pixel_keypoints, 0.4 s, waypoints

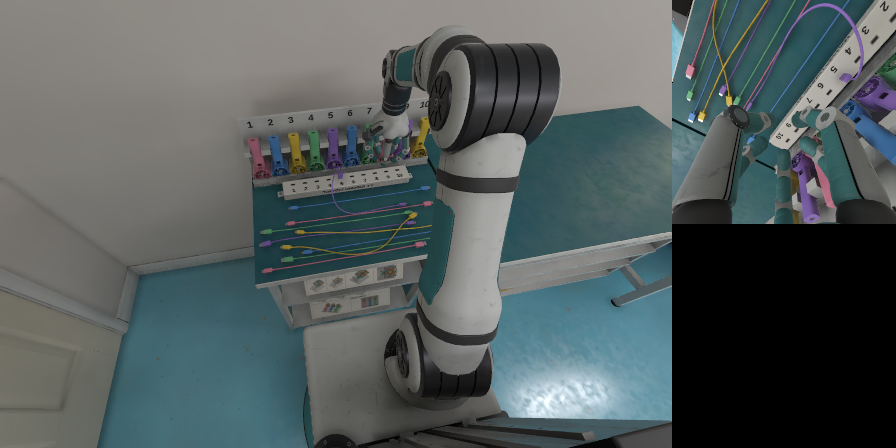R 145 -206 835, -1 58 81, 15 -80 57, 41, tips 0 -29 146, 27 -9 147, 17 23 147, -17 23 147, -27 -9 147. Base. Head -10 56. Camera 756, 0 -56 -83

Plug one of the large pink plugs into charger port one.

R604368500595430498588405503t500500500i500500500m500500500r500500500l500500500 B500500500
